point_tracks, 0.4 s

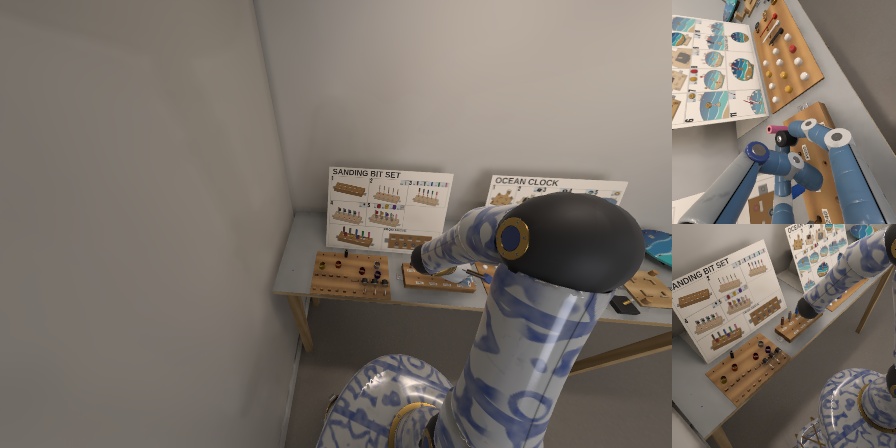R 404 139 689, 75 22 63, -56 71 42, 24, tips 0 29 102, 14 6 146, -15 7 147. Base. Camera 1541, 0 -69 -72
0: (449.7, 264.0, 0.613)
1: (472.3, 263.5, 0.679)
2: (460.6, 272.5, 0.698)
3: (0.000, 0.029, 0.102)
4: (0.014, 0.006, 0.146)
5: (-0.015, 0.007, 0.147)
base: (0.000, 0.000, 0.000)

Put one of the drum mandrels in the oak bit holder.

0: (449.0, 266.8, 0.622)
1: (470.4, 266.8, 0.689)
2: (462.7, 272.5, 0.703)
3: (0.000, 0.028, 0.102)
4: (0.002, 0.004, 0.140)
5: (-0.004, 0.005, 0.142)
